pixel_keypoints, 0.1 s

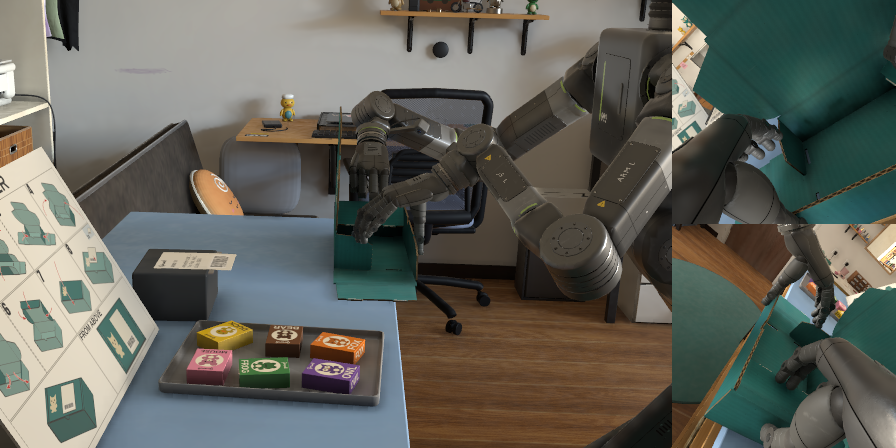R 80 -26 1634, -4 99 11, -4 11 -99, 44, tips 16 17 124, 23 76 125, 6 77 125, -10 41 60, -22 41 54. L 93 29 1447, -27 93 25, 96 24 15, 96, tips 15 9 124, 20 -106 123, 4 -101 125, -12 -96 121, -28 -97 106. Base. Camera 1341, 3 -96 -27

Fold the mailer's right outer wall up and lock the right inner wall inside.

R542393496539481495540486505t500507499i500499500m500499500r500500500l500500500 L570432501582538500522519501t500499500i500507502m500501500r500500500l500499500 B500500500
